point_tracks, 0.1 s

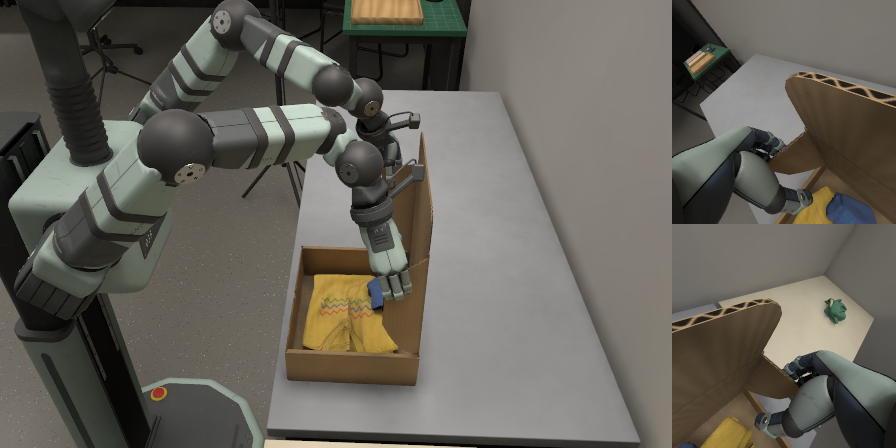R 102 79 922, 22 50 84, 17 82 -54, 50, tips 13 8 104, 18 70 105, 4 71 105, -11 70 102. L 117 -90 1137, 19 94 30, -24 34 -91, 50, tips 12 -8 104, 18 -70 105, 4 -71 106, -11 -70 102. Base. Camera 1702, 0 -78 -63
0: (387.0, 236.0, 0.821)
1: (393.1, 253.4, 0.941)
2: (403.1, 291.0, 0.903)
3: (0.013, 0.008, 0.104)
4: (0.018, 0.070, 0.105)
5: (0.004, 0.071, 0.105)
6: (-0.011, 0.070, 0.102)
10: (383.7, 118.3, 1.101)
11: (390.8, 182.8, 1.105)
12: (396.1, 173.3, 1.169)
13: (0.012, -0.008, 0.104)
14: (0.018, -0.070, 0.105)
15: (0.004, -0.071, 0.106)
16: (-0.011, -0.070, 0.102)
base: (0.000, 0.000, 0.000)

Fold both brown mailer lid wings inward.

0: (385.2, 240.0, 0.818)
1: (389.1, 254.4, 0.939)
2: (403.6, 291.5, 0.903)
5: (0.004, 0.072, 0.105)
6: (-0.010, 0.069, 0.102)
10: (382.4, 117.7, 1.107)
11: (387.5, 181.9, 1.107)
12: (396.5, 173.4, 1.169)
15: (0.004, -0.071, 0.105)
16: (-0.011, -0.069, 0.102)
